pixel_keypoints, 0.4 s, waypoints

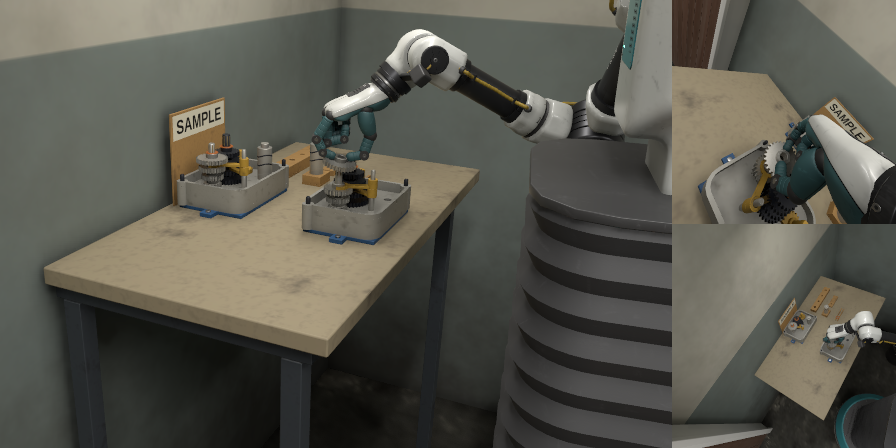R 5 -104 1223, -17 94 30, -98 -12 -17, 8, tips 19 30 107, 18 61 109, 6 45 63, -10 43 56, -22 41 51. Base. Camera 1261, 4 -93 -36

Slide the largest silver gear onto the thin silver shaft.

R501300512507408500495408502t501519489i504479487m500500500r500500500l500500500 B500500500
